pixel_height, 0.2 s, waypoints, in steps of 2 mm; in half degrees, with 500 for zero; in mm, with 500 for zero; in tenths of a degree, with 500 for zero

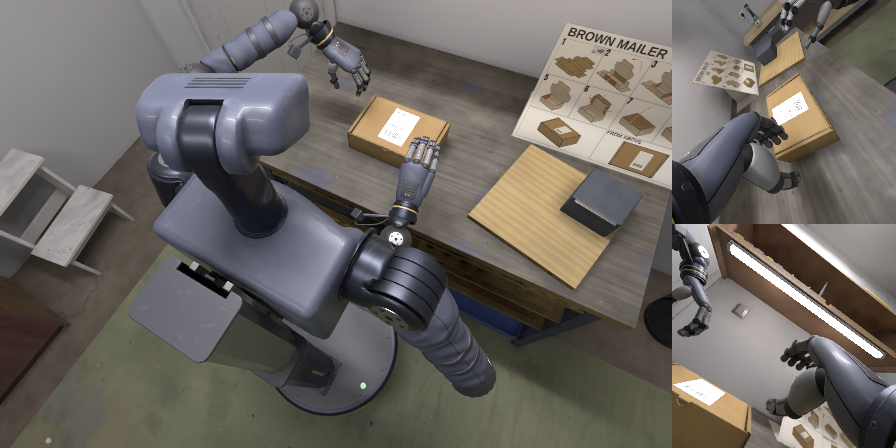R 118 745 524, 34 37 86, 13 -93 35, 62, tips 15 9 125, 21 85 125, 4 85 125, -13 86 122, -27 88 109. L -48 763 780, 1 100 1, -90 0 43, 52, tips 15 -13 125, 21 -80 125, 4 -80 125, -13 -81 121, -27 -82 110. Base. Camera 1722, -10 90 42, 99 11 0

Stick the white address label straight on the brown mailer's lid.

done
